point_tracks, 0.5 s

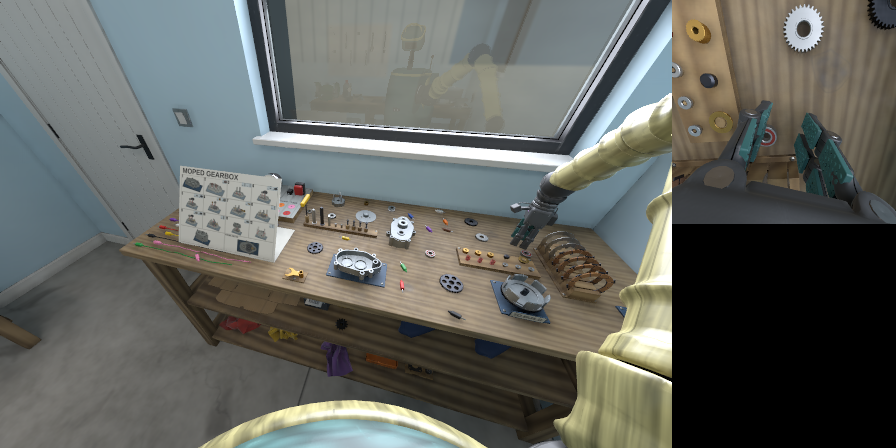R 695 57 844, -1 79 62, 58 -50 65, 42. Base. Camera 618, 0 -78 -62
0: (537.5, 212.1, 0.770)
1: (519.0, 242.6, 0.824)
2: (519.8, 233.7, 0.864)
base: (0.000, 0.000, 0.000)

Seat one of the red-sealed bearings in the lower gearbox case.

0: (540.0, 217.1, 0.767)
1: (517.7, 245.9, 0.827)
2: (525.5, 239.7, 0.854)
